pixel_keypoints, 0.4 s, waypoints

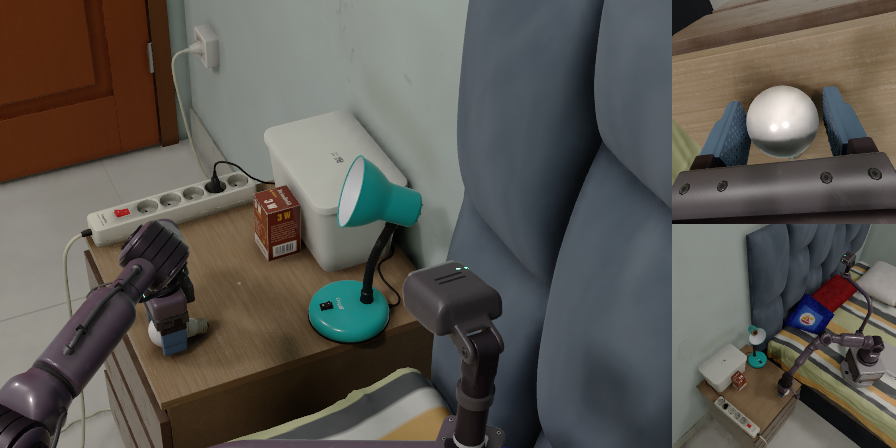R -270 170 1788, 1 77 64, -42 -58 70, 66. Camera 1260, 2 -77 -64

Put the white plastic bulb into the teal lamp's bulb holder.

R279612495340683499323631499
